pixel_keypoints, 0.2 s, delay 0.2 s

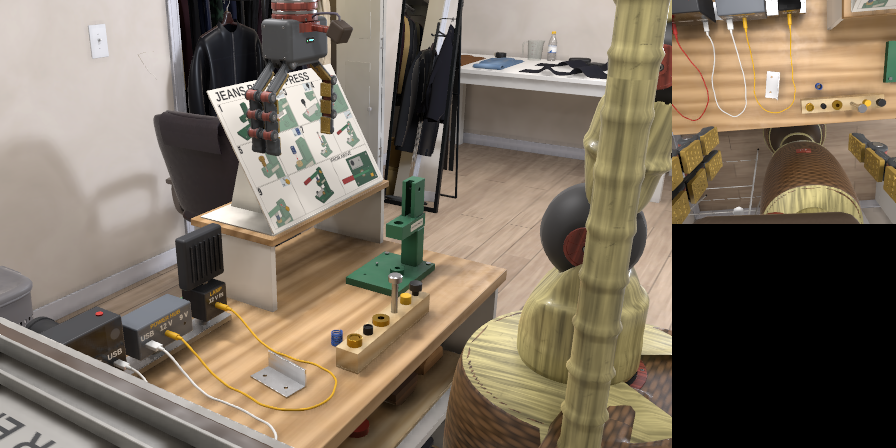R -55 -120 1045, 1 93 36, 58 -30 76, 131. Base. Camera 668, 0 -93 -36

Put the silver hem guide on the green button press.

R459355532440482552482457510 B500500500
